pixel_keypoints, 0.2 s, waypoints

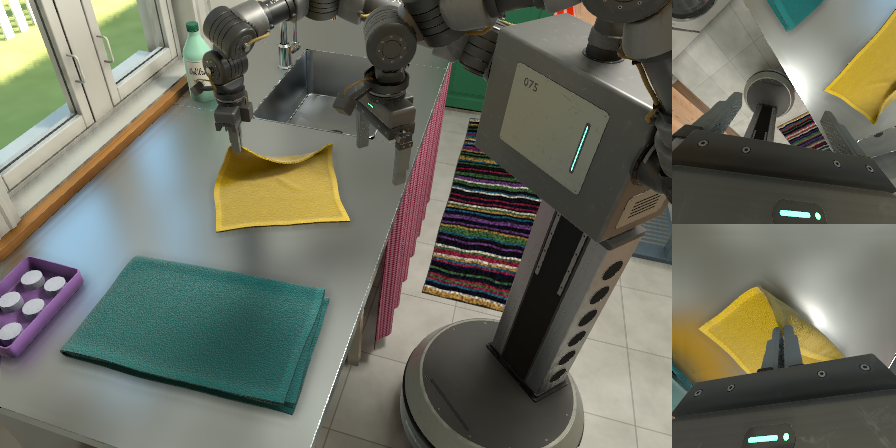R -236 -187 1266, -1 74 67, 15 -67 73, 4. L 75 -112 899, -1 74 67, -46 -60 66, 110. Camera 821, 1 -74 -67

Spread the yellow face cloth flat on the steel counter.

R395315499399385501401379497 L548305500
